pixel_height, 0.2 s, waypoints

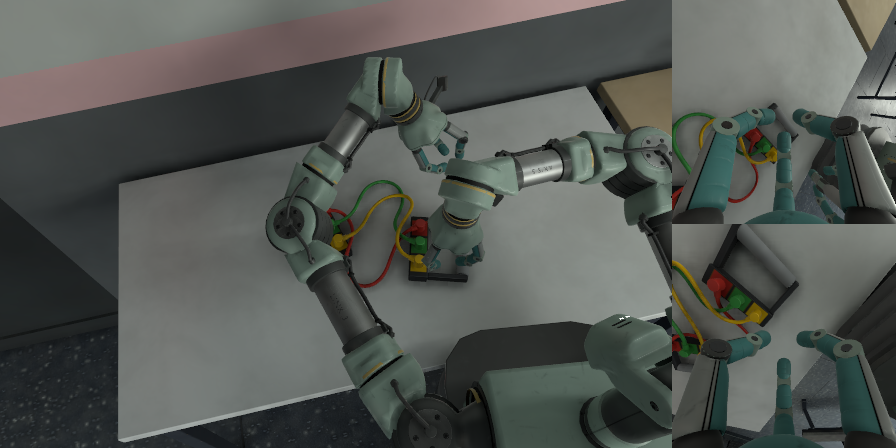R 150 883 435, -2 100 1, 11 1 -99, 35, tips 0 -26 147, 22 13 146, -22 12 147. L 166 831 627, 55 83 -4, 82 -55 -13, 25, tips 0 20 146, 17 -10 146, -18 -10 146. Base. Camera 1044, -6 86 50, 100 7 0

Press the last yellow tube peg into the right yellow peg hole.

R450255170499500499499t500501500i500500500m500500499 L447155213500500500501t500500500i501500500m500500500
